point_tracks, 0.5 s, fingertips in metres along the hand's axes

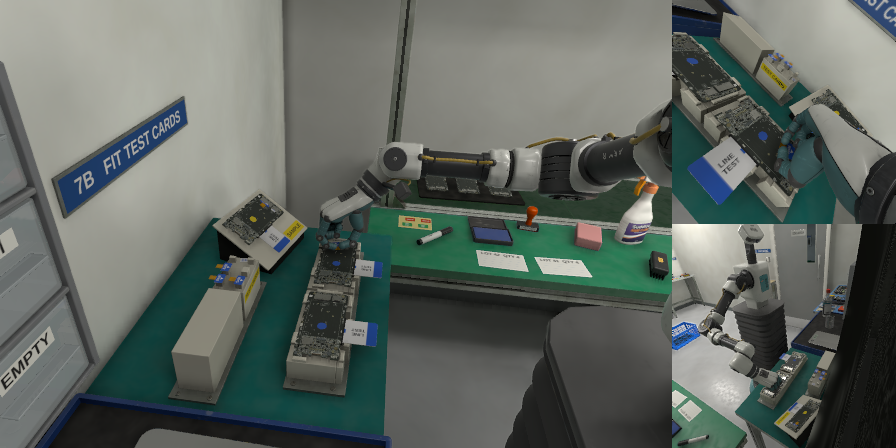R -1 55 953, -13 91 39, -96 -2 -26, 0, tips 17 35 107, 19 54 109, 7 44 69, -10 41 62, -22 39 56. Base. Camera 594, 4 -86 -51
0: (342.2, 195.9, 0.906)
1: (339.0, 249.1, 0.955)
2: (329.9, 249.0, 0.950)
3 thumb: (0.017, 0.035, 0.107)
4 index: (0.019, 0.054, 0.109)
5 middle: (0.007, 0.044, 0.069)
6 ring: (-0.010, 0.041, 0.062)
7 little: (-0.022, 0.039, 0.056)
base: (0.000, 0.000, 0.000)

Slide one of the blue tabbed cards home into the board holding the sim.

0: (342.3, 200.0, 0.911)
1: (339.1, 252.7, 0.960)
2: (329.9, 252.7, 0.954)
3 thumb: (0.017, 0.038, 0.105)
4 index: (0.019, 0.052, 0.107)
5 middle: (0.006, 0.043, 0.070)
7 little: (-0.021, 0.039, 0.057)
